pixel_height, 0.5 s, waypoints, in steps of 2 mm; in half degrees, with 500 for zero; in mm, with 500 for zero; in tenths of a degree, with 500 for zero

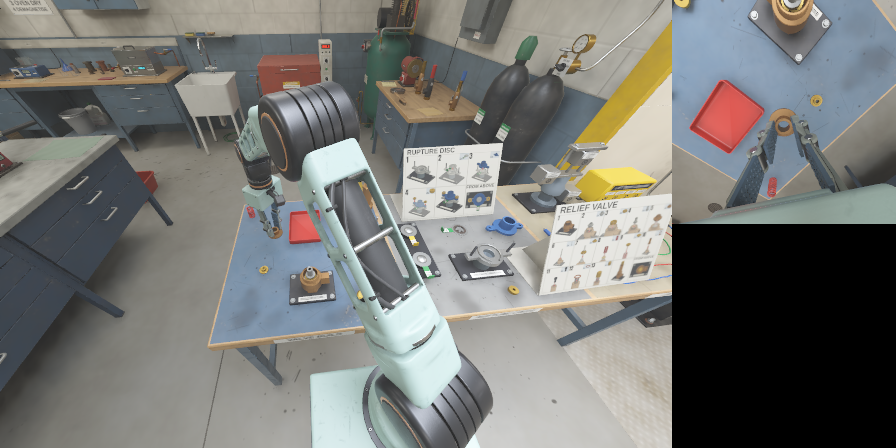R -210 550 518, -1 100 1, -48 0 -88, 26. Base. Camera 1576, 0 72 70, 100 0 0

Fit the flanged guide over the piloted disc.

R303253524499526499490
